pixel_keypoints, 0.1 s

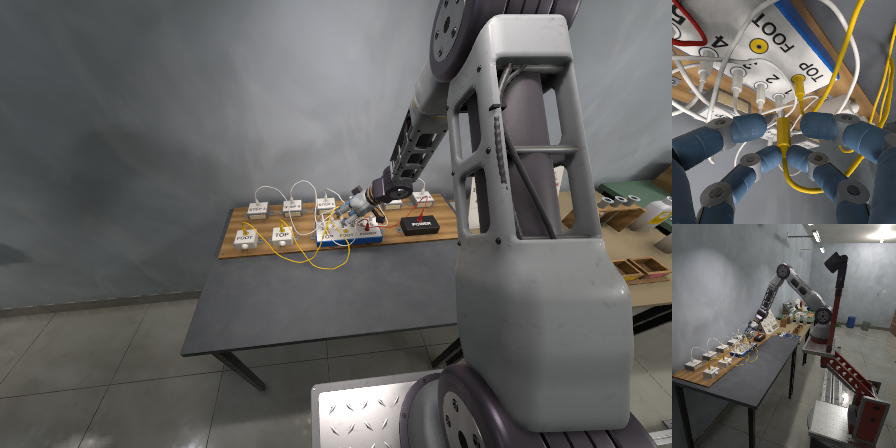R 26 -35 802, -57 31 76, -53 57 -63, 22, tips 18 -19 131, 18 19 130, -18 9 145, -18 -9 146. Base. Head -6 45. Camera 692, 0 -71 -70

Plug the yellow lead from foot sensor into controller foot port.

R527469475511480488501491483t500500500i500500500m500486493r500514493 B500500500 E500500
